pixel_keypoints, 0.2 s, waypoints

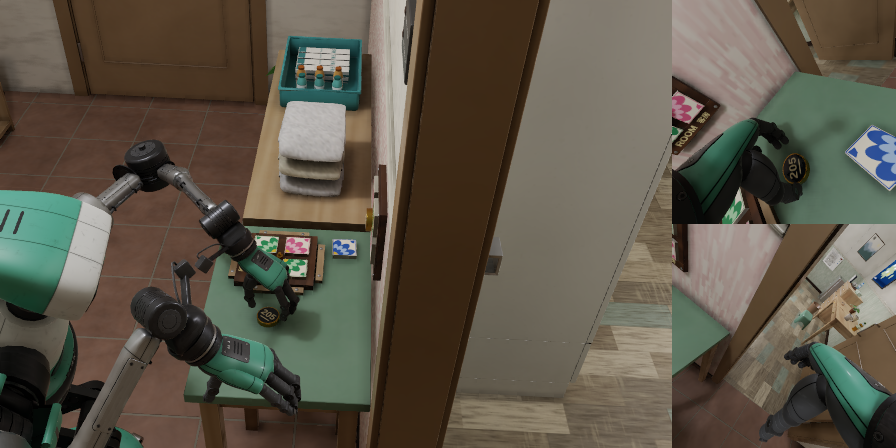R -123 245 1018, -4 76 65, 100 -1 7, 96, tips 15 -12 123, 21 106 124, 4 106 125, -13 107 122, -28 104 102. L -141 175 1474, -2 76 65, -93 -25 27, 61, tips 15 -9 125, 24 -85 126, 6 -85 125, -10 -40 66, -22 -39 60. Base. Camera 1138, 3 -76 -65

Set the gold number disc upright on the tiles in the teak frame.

R410671500 L430563501415617501450633500t500501500i500501500m500500500r500500500l500500500 B500500500
